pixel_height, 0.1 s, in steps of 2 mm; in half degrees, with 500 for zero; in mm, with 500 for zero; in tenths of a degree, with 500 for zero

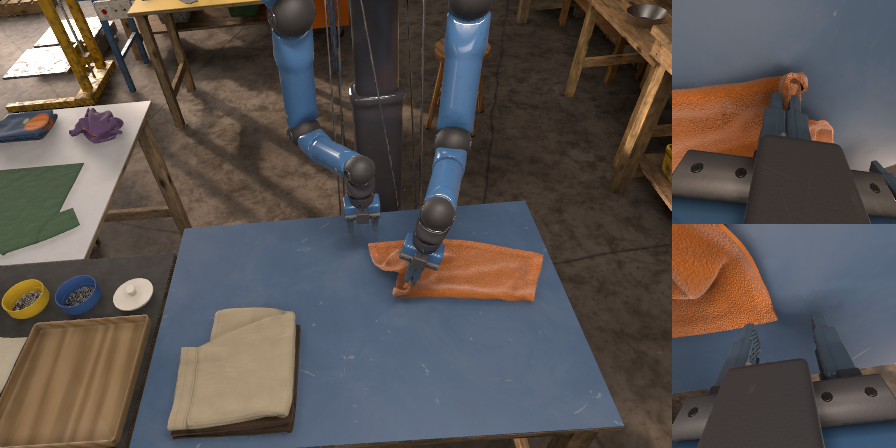R -9 1014 960, -1 100 -1, -100 -1 -3, 55. L 108 1004 785, -24 97 -2, -93 -22 30, 5. Base. Camera 1911, -6 71 70, 100 8 0

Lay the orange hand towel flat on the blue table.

R366231448501500500500 L411276454500500500499 B500500500
